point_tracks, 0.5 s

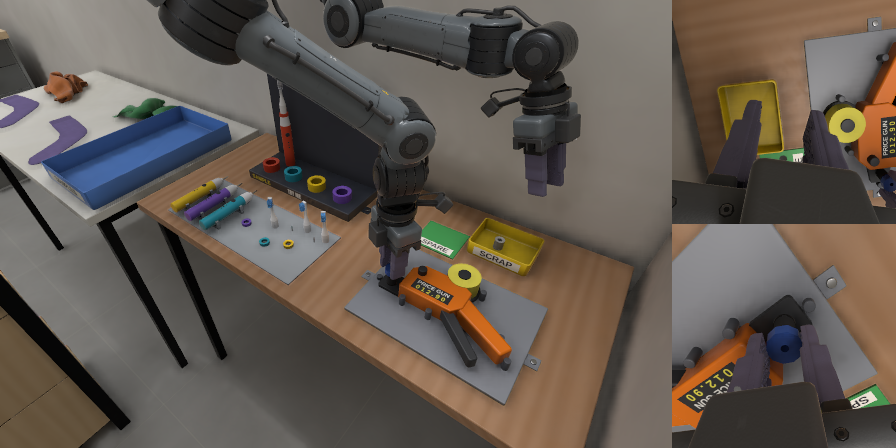R 109 80 741, 4 77 64, -41 -57 71, 28. L 353 -69 645, 24 87 42, -82 41 -39, 36. Base. Camera 606, -4 -77 -64
0: (394.9, 216.3, 0.664)
1: (398.0, 272.8, 0.724)
2: (385.2, 256.8, 0.758)
10: (544.2, 110.8, 0.594)
11: (534.4, 188.3, 0.634)
12: (554.9, 175.9, 0.656)
base: (0.000, 0.000, 0.000)

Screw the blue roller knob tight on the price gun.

0: (395.1, 216.2, 0.664)
1: (385.7, 270.8, 0.729)
2: (397.0, 258.4, 0.753)
10: (544.3, 110.8, 0.594)
11: (534.5, 188.3, 0.634)
12: (555.0, 175.9, 0.656)
